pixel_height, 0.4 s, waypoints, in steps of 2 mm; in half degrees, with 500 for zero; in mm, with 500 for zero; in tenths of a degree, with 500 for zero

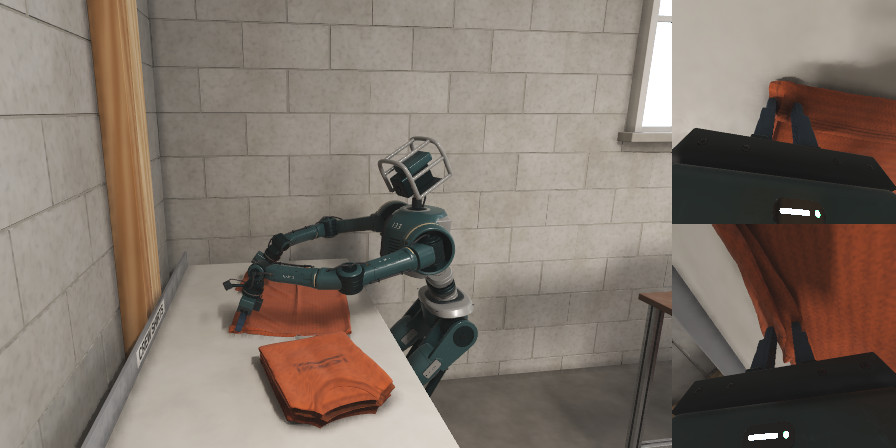R -343 696 1882, -58 82 0, 82 58 -2, 22. L -322 708 1488, -35 94 1, 2 0 100, 22. Base. Camera 1527, 0 23 97, 100 0 0

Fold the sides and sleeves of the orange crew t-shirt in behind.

R252281415500500500494 L239325409500499500493 B500500500
